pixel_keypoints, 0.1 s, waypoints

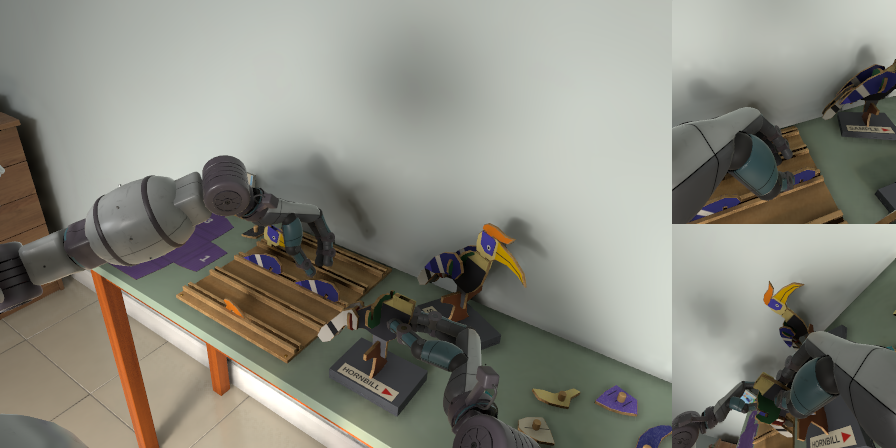R 108 157 835, -75 -34 57, 66 -25 71, 1, tips 22 44 153, 34 64 155, 9 68 154. L -40 79 1070, 32 90 31, -59 44 -68, 21, tips 22 -37 153, 34 -79 155, 9 -79 155. Base. Camera 697, 1 -86 -51

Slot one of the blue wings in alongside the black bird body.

R634702500564650503569644498t503516495i497489495m500493496 L462486507475574505488557509t500500500i500500500m500500500 B501500500
